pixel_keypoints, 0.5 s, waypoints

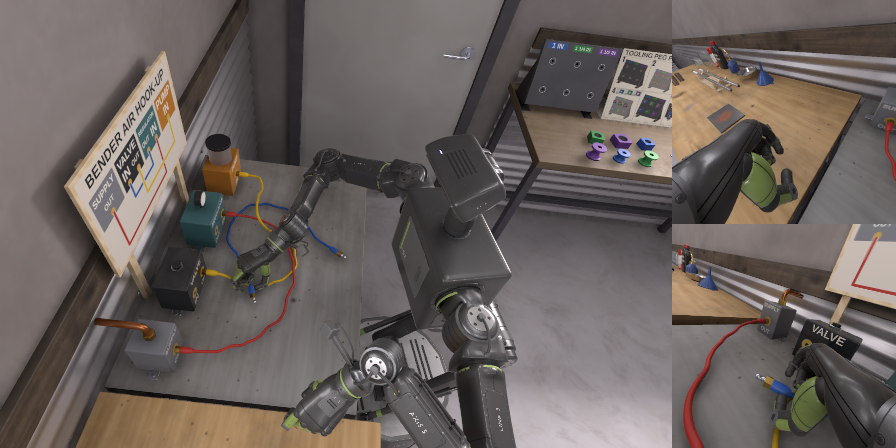R -243 188 1140, -25 91 32, -80 -1 -59, 16, tips 17 25 106, 17 69 108, 6 43 74, -10 41 66, -21 39 59. L -76 358 817, -43 36 83, 59 -58 56, 12, tips 17 -27 107, 17 -66 108, 6 -44 74, -10 -40 66, -22 -39 60. Base. Camera 1911, 9 -64 -76

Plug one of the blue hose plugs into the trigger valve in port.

R420543501t500500501i500499499m500500500r501499500l500500500 L485767500467754502455778498t500500501i499500500m500500500r500500500l501500499 B500500500
